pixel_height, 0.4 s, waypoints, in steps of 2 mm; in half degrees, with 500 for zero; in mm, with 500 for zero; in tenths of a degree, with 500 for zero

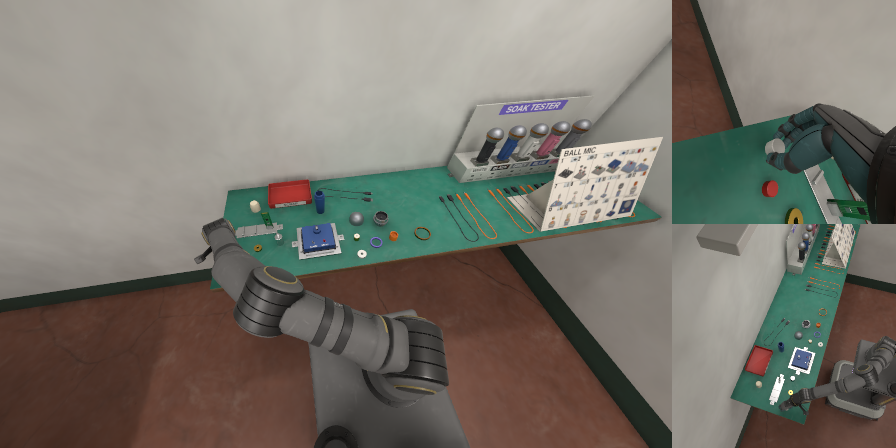R -377 650 420, 0 100 1, -64 0 77, 16, tips 13 23 104, 20 53 105, 5 51 105. Base. Camera 1469, 0 78 63, 100 0 0

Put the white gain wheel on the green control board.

R262237430499509499485t499507498i499497499m500497499
